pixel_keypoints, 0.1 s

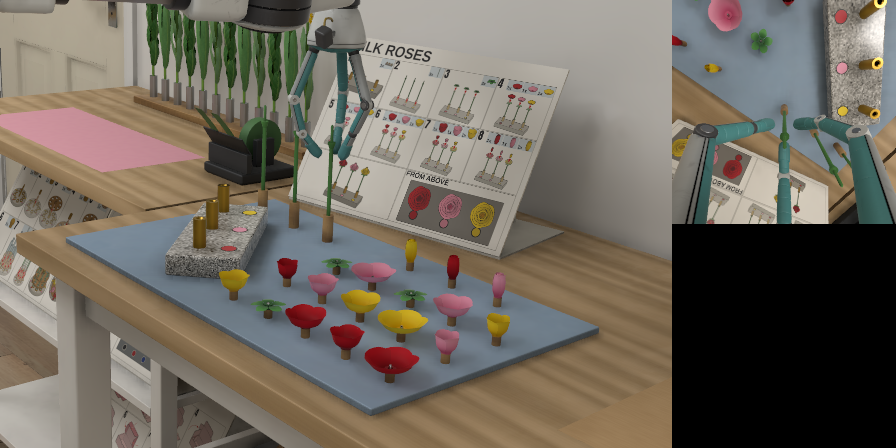R -6 -108 1574, -5 95 29, -73 -23 64, 28, tips 0 -20 200, 18 10 200, -18 10 200. Base. Camera 515, 5 -95 -30

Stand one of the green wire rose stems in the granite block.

R498283504507412503481401505t500500500i500500500m500500500 B500500500
